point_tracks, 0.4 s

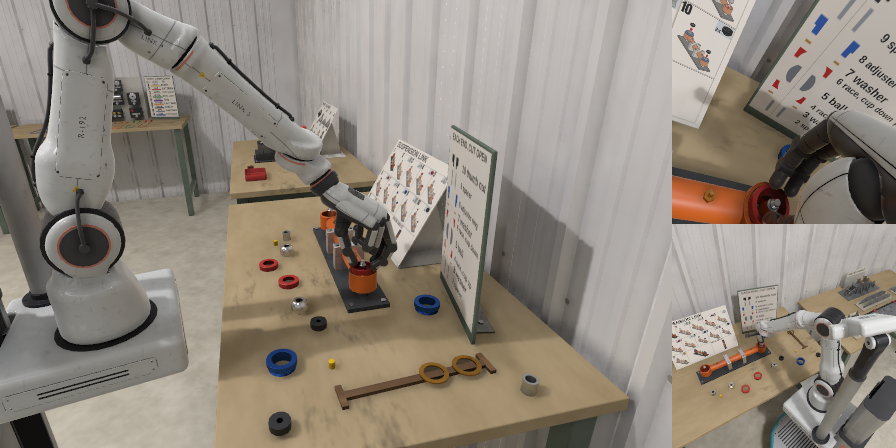R 63 81 966, 2 93 38, 99 3 -13, 27, tips 21 44 176, 33 90 177, 9 94 178, -14 61 80, -31 59 72. Base. Camera 549, -3 -92 -38
0: (362.5, 209.1, 0.921)
1: (352.2, 257.6, 0.969)
2: (372.5, 258.4, 0.963)
3: (0.021, 0.044, 0.176)
4: (0.033, 0.090, 0.177)
5: (0.009, 0.094, 0.178)
6: (-0.014, 0.061, 0.080)
7: (-0.031, 0.059, 0.072)
base: (0.000, 0.000, 0.000)

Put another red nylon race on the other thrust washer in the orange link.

0: (362.1, 212.7, 0.924)
1: (355.0, 261.0, 0.971)
2: (369.0, 261.5, 0.967)
3: (0.023, 0.056, 0.172)
4: (0.033, 0.086, 0.176)
5: (0.009, 0.086, 0.175)
6: (-0.014, 0.061, 0.079)
7: (-0.030, 0.058, 0.073)
